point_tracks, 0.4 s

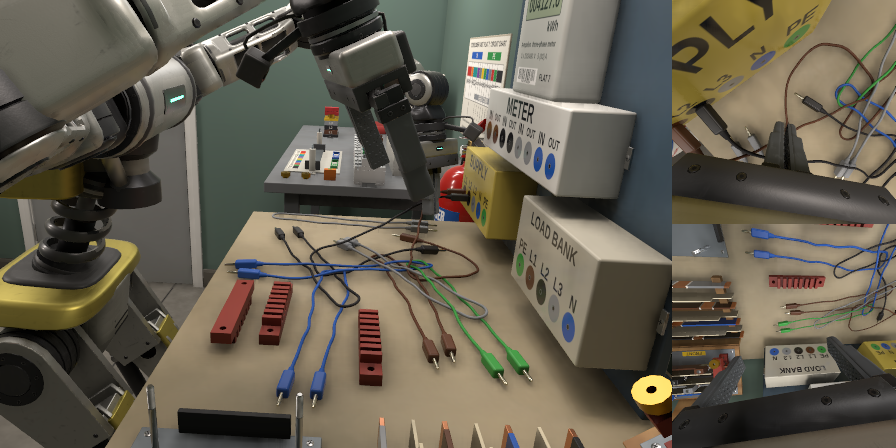R 56 -53 482, 37 84 38, -22 -32 92, 110. L 172 -29 929, 7 98 19, -76 18 -63, 3. Base. Camera 334, 4 -95 -32
0: (347.9, 41.9, 0.435)
1: (419.9, 184.6, 0.422)
2: (374.3, 153.4, 0.541)
10: (427.2, 139.9, 0.906)
11: (425.5, 207.8, 0.921)
12: (433.8, 205.7, 0.936)
base: (0.000, 0.000, 0.000)

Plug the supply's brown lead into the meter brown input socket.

0: (347.7, 41.8, 0.435)
1: (419.7, 184.5, 0.422)
2: (374.2, 153.3, 0.541)
10: (422.4, 161.5, 0.916)
11: (417.8, 228.1, 0.935)
12: (427.2, 225.4, 0.952)
